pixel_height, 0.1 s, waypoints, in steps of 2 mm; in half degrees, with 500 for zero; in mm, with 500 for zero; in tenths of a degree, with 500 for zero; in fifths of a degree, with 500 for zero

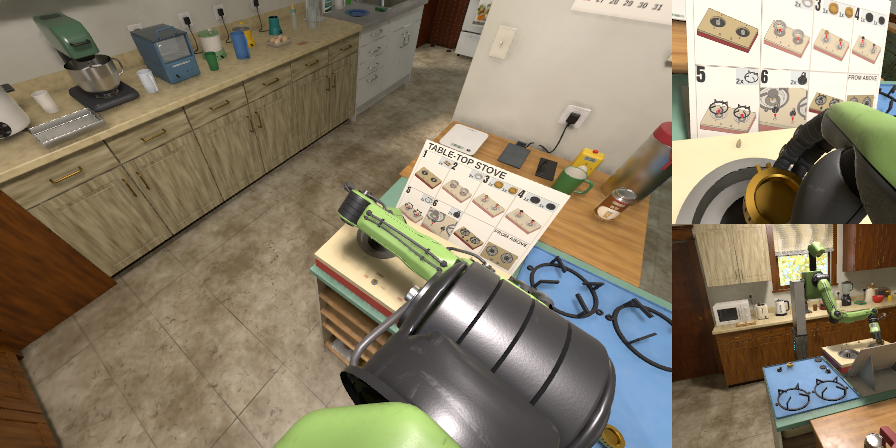R 145 649 529, -1 96 28, 98 -4 18, 47, tips 15 14 125, 24 77 126, 7 77 125, -11 43 56. Base. Head -45 50. Camera 1632, 0 77 64, 100 0 0

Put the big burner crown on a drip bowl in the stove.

R383228488500500500485t503538489i498481496m499481494r500500500 B500500500
